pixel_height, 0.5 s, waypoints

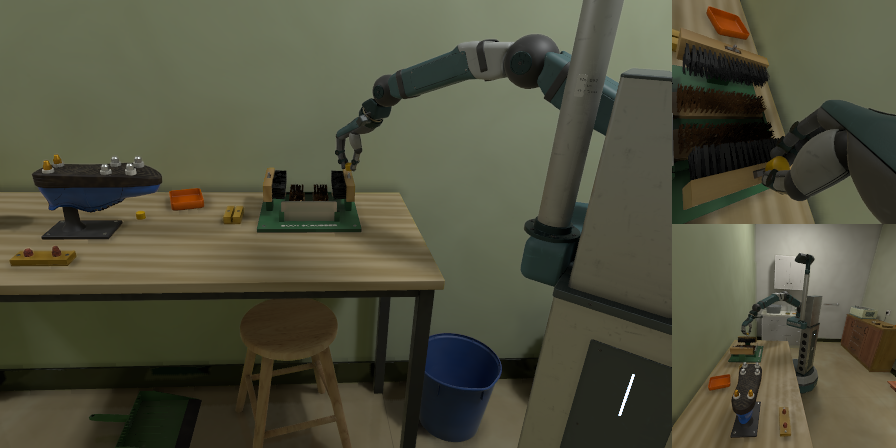R 43 381 1269, 2 100 -1, -71 2 71, 15, tips 16 30 124, 21 59 125, 4 60 125. Base. Camera 522, 1 40 91, 100 -2 0

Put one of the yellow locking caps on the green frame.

R347166135497505502485t502516495i499491497m500494498
